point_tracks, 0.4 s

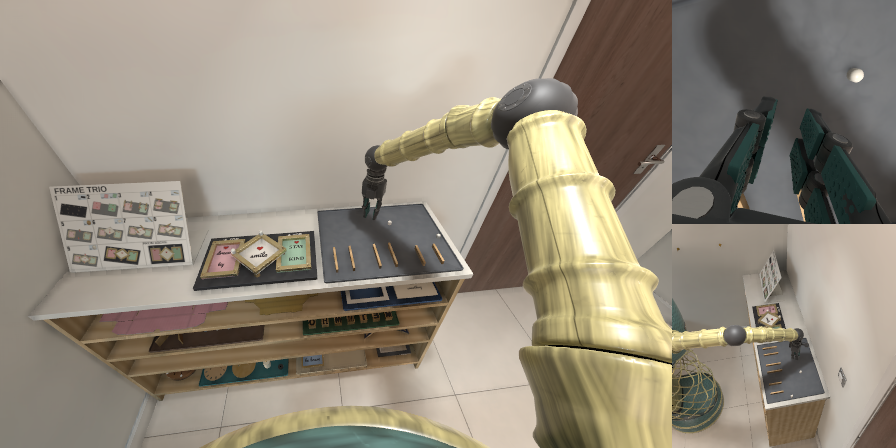R 141 -48 1024, 0 76 65, 92 25 -30, 25. Base. Head -9 40. Camera 721, 0 -76 -65
0: (373.3, 185.2, 0.946)
1: (364.9, 209.6, 1.030)
2: (375.8, 212.3, 1.017)
base: (0.000, 0.000, 0.000)
head: (-0.149, 0.705)

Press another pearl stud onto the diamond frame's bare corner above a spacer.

0: (393.3, 183.8, 0.973)
1: (383.5, 207.5, 1.058)
2: (394.3, 210.2, 1.044)
head: (-0.147, 0.704)
